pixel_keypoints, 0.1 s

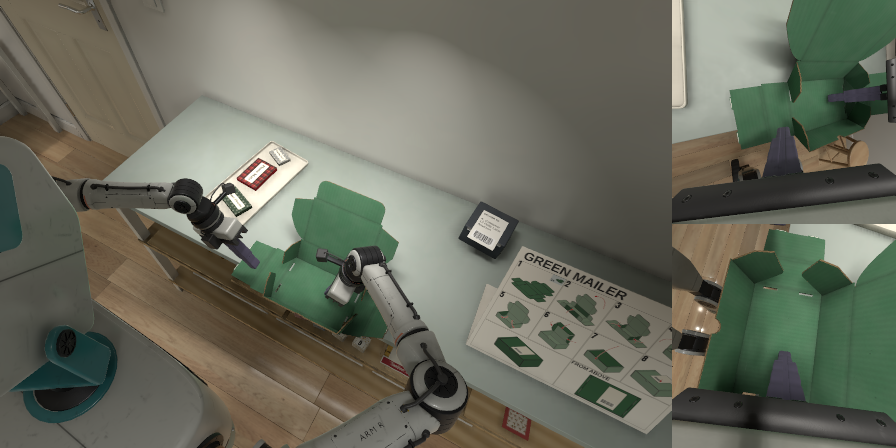R -15 183 1034, -31 40 86, 44 -74 51, 0. L -216 100 1009, 42 62 66, 80 9 -59, 0. Base. Camera 1776, 2 -56 -83

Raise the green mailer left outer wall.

R508583506492607505495598505 L372514530404557518398555523 B500500500
